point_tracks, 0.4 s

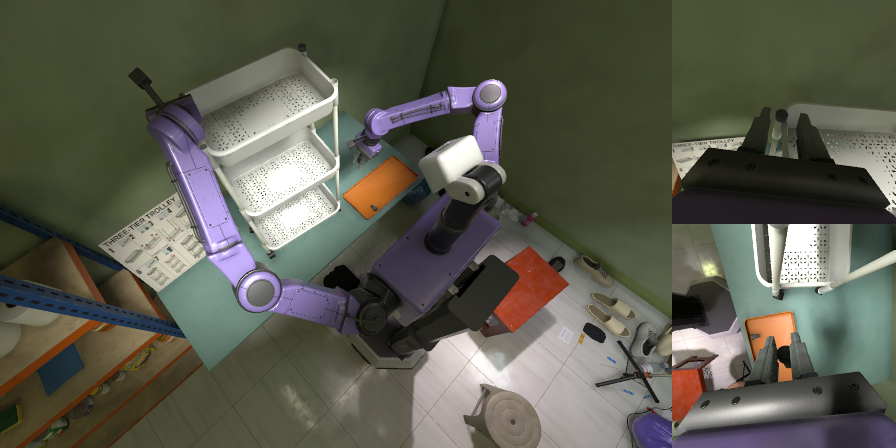R 91 -243 1188, -24 49 84, -67 -71 22, 21. L -375 -278 695, -42 -54 73, 88 -43 19, 38. Base. Camera 1259, -2 -44 -90
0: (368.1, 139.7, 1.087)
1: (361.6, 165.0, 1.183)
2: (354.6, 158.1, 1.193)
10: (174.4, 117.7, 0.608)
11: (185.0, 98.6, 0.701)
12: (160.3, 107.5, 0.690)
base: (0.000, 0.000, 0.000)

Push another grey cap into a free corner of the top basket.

0: (373.8, 117.2, 0.985)
1: (358.8, 147.2, 1.066)
2: (355.1, 143.5, 1.071)
10: (174.4, 118.0, 0.608)
11: (184.9, 98.7, 0.701)
12: (160.2, 107.7, 0.690)
